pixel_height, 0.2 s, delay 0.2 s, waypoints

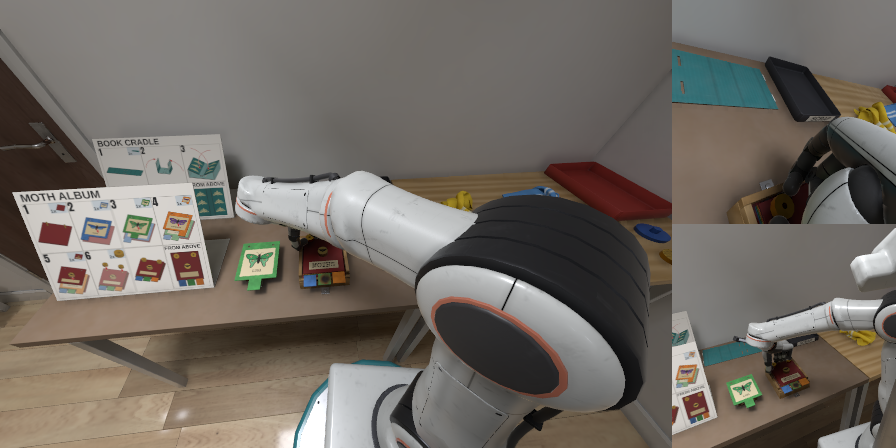R -77 535 468, -1 100 2, 69 0 72, 13, tips 25 42 155, 25 90 155, 9 63 90, -14 60 80, -31 60 73. Base. Camera 594, 0 70 71, 100 0 0

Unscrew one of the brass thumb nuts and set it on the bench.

R310240057499599500499t500501500i500499502m500499516r500497514l501496512 B501500500
